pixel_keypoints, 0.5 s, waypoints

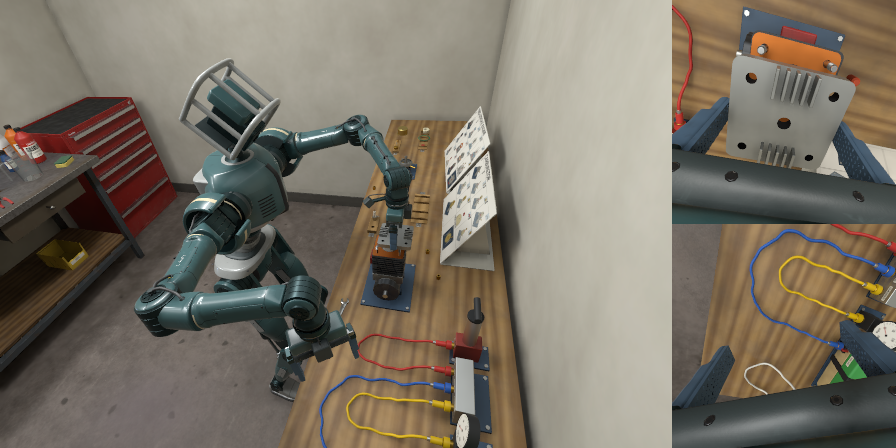R -16 292 728, 20 78 59, 93 -34 13, 110. L 191 33 1106, 9 77 63, 26 -63 73, 104. Base. Camera 992, -9 -77 -63

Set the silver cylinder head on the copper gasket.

R478654500 L553471510556499506551533513 B500500500
